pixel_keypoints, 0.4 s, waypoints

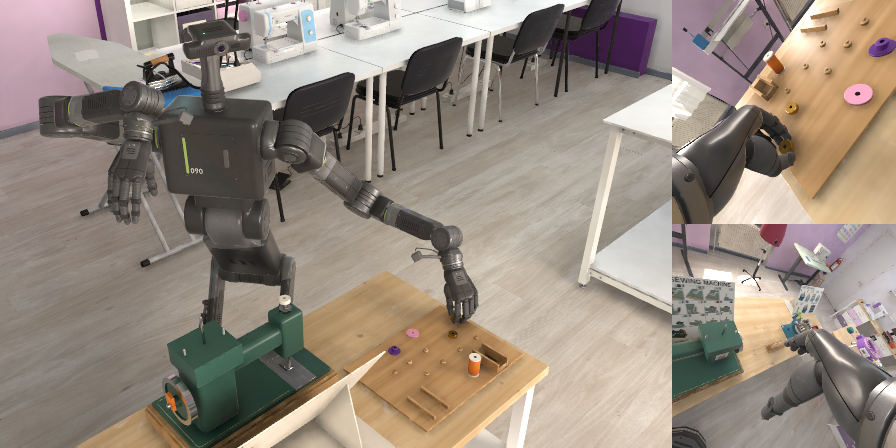R -413 -42 1496, 1 85 52, -17 52 -84, 96, tips 15 -12 123, 21 106 124, 4 106 125, -13 107 122, -28 104 102. L 334 260 1975, 1 85 52, -34 -49 80, 18, tips 15 -31 124, 21 -64 126, 4 -65 125, -12 -59 122, -28 -61 109. Base. Camera 1280, -1 -85 -52

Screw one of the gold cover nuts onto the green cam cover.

R299394500318450500297490500t500500500 L620582498614630495618637501t501489497i499508498m500504499r500500500l500500500 B500500500
